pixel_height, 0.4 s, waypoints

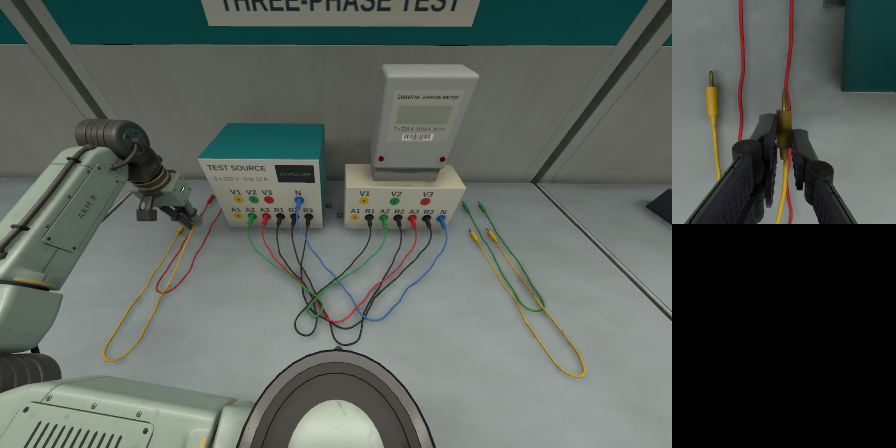R -377 415 418, -1 98 21, 100 1 0, 11. Base. Head 0 46. Camera 489, 0 72 70, 100 0 0

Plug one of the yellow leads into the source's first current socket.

R216223085500501499489
